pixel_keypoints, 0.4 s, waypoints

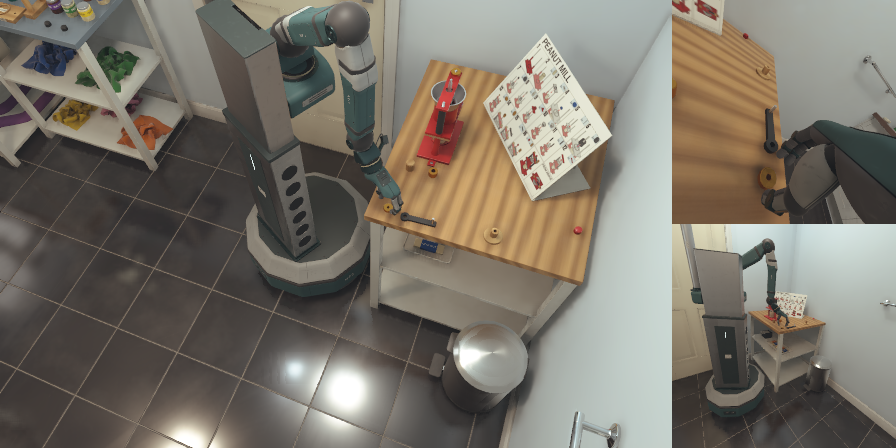R 158 -66 1567, 6 51 86, 60 67 -43, 46, tips 15 17 124, 24 77 125, 6 77 125. Base. Camera 2125, -6 -51 -86

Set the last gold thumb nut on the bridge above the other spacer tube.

R552439516545464513556482516t500500500i500500500 B500500500
